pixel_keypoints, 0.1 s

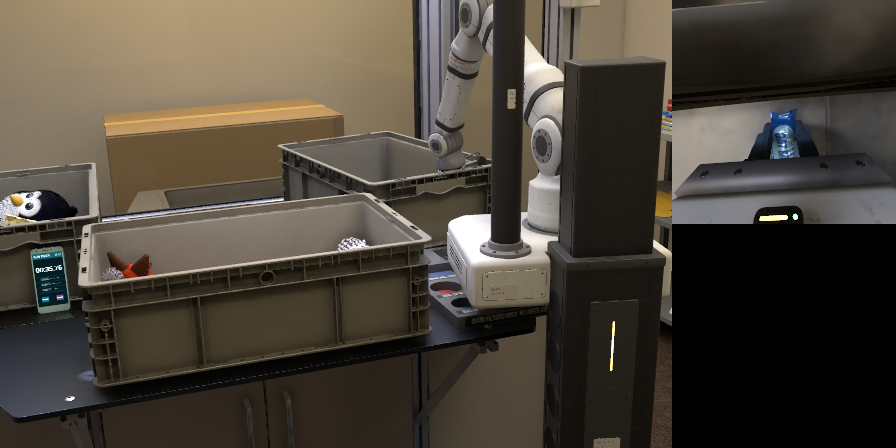R 331 -5 2077, 24 91 33, 42 21 -88, 30. Base. Camera 626, -5 -96 -28

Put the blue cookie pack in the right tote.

R616432500615491507634501493 B500500500
